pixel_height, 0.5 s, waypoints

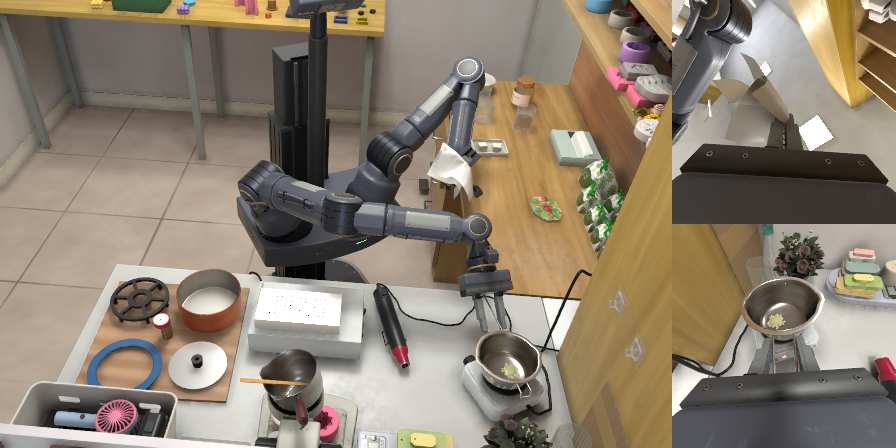R 388 1040 887, 15 57 -81, -98 0 -18, 33. L 347 846 1252, -11 -65 -76, 70 -59 40, 2. Base. Camera 1165, 2 65 76, 100 -3 0

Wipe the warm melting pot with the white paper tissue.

R493309167500498500488 L462161319500500500503
